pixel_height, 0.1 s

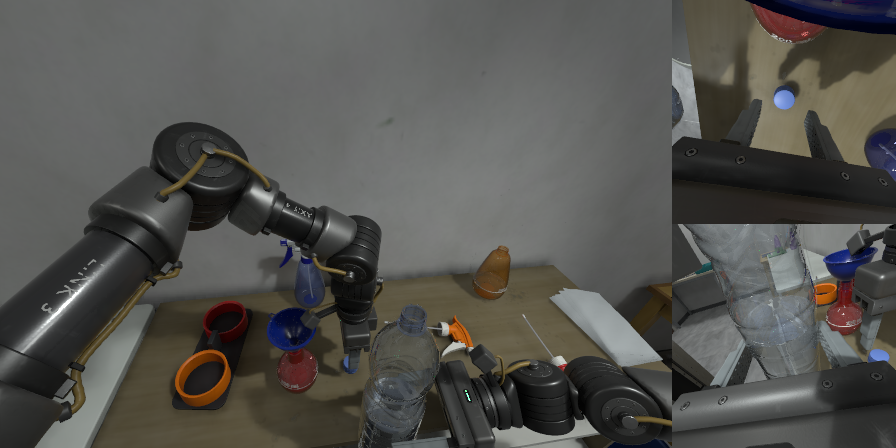R 88 476 200, -98 20 -3, -3 1 100, 77. L 32 560 359, 0 100 0, -11 0 99, 54. Camera 628, 0 56 83, 100 0 0

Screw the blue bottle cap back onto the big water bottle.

R394412154500500501494 L350351057
